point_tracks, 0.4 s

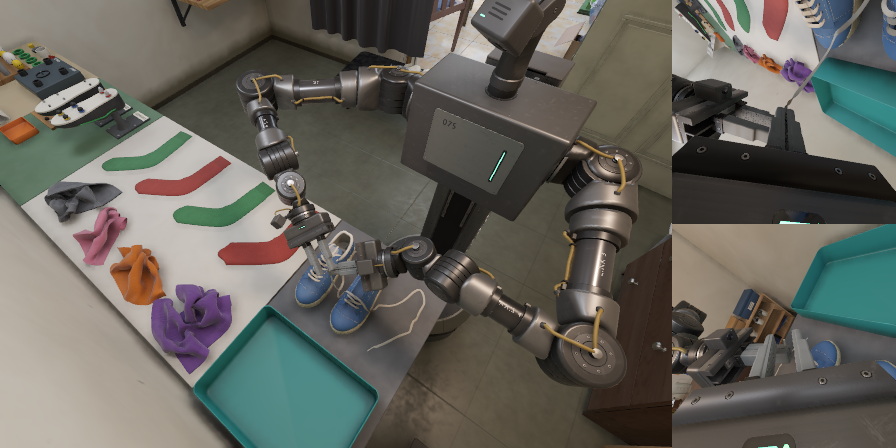R -26 104 737, 40 91 -12, -83 41 38, 24. L -5 111 756, -90 18 40, 16 98 -6, 1. Base. Camera 920, -4 -56 -83
0: (304.2, 220.7, 0.751)
1: (331.5, 263.6, 0.729)
2: (316.4, 270.3, 0.745)
10: (380.6, 262.6, 0.707)
11: (333.8, 273.2, 0.755)
12: (332.3, 264.4, 0.756)
base: (0.000, 0.000, 0.000)

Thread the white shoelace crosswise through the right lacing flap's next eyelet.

0: (297.5, 200.4, 0.763)
1: (323.3, 242.3, 0.737)
2: (308.5, 249.3, 0.753)
10: (380.6, 262.6, 0.707)
11: (333.7, 272.9, 0.755)
12: (332.4, 264.7, 0.756)
